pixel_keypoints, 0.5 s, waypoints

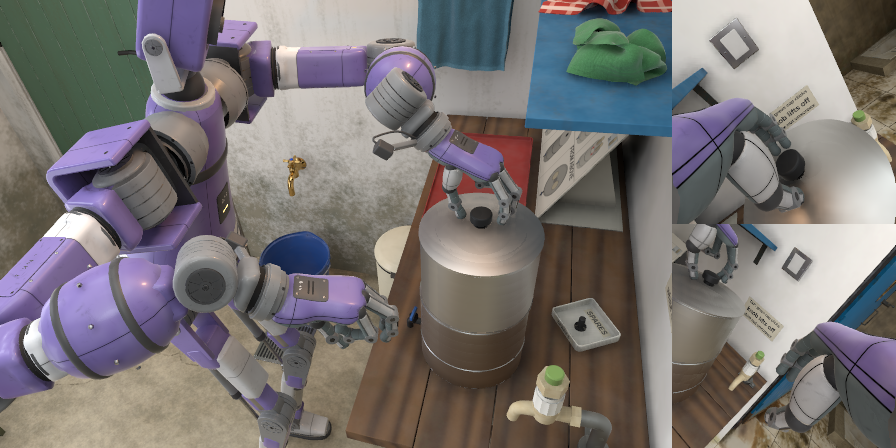R 34 141 697, 42 67 61, 91 -32 -28, 42, tips 15 19 124, 23 75 126, 6 75 126, -10 40 66. L 227 -18 846, 28 77 57, -86 -5 51, 49, tips 14 -15 124, 24 -79 126, 6 -78 125, -10 -41 63. Base. Camera 921, -12 -74 -66

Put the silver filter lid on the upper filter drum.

R485577500502673501550652499t500500500i500500500m500500500r500500499 L629378499623476495664477496t500500500i500500500m500500500r500501503 B500500500
